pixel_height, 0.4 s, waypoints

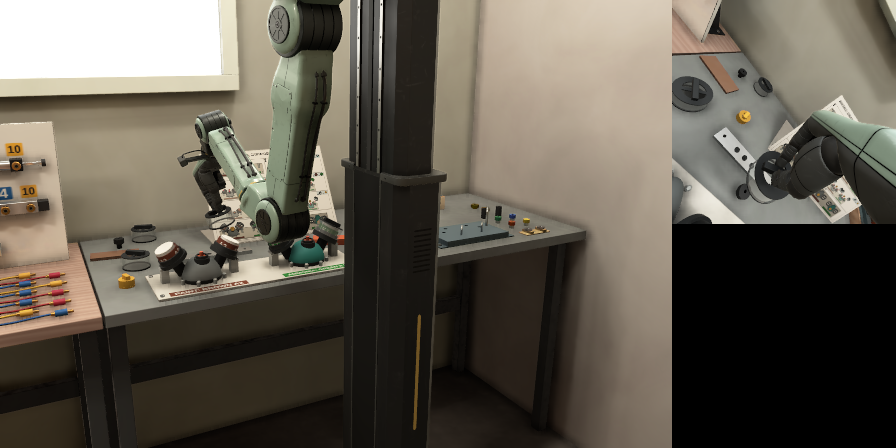R -331 412 1640, 23 97 11, -52 2 85, 0, tips 20 41 149, 23 67 151, 8 54 76, -14 51 67. Base. Camera 568, 0 27 96, 100 0 0

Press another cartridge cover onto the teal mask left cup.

R218202165501502498499t501509498i501491497m500499501r500500500 B500500500
